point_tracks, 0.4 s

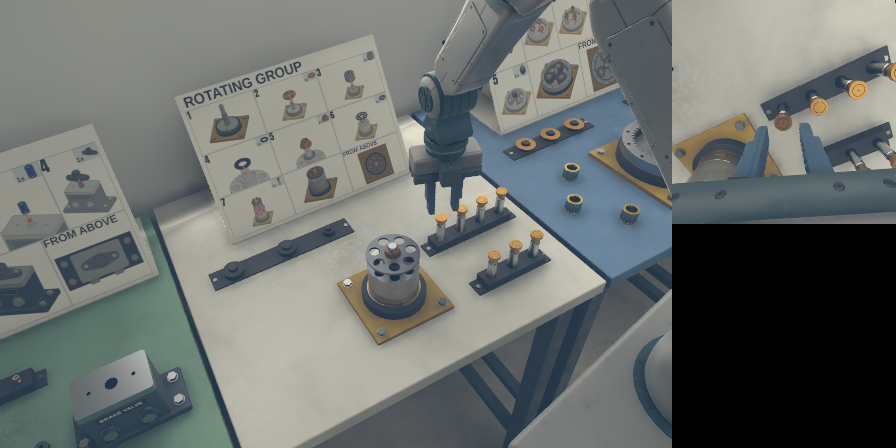R 188 -34 934, 10 72 69, 99 -15 1, 31. Camera 746, -10 -72 -69
0: (444.5, 148.2, 0.852)
1: (427.3, 205.7, 0.934)
2: (456.1, 201.5, 0.934)

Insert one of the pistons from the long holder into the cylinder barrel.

0: (443.8, 154.5, 0.861)
1: (426.9, 210.9, 0.944)
2: (455.4, 206.6, 0.944)
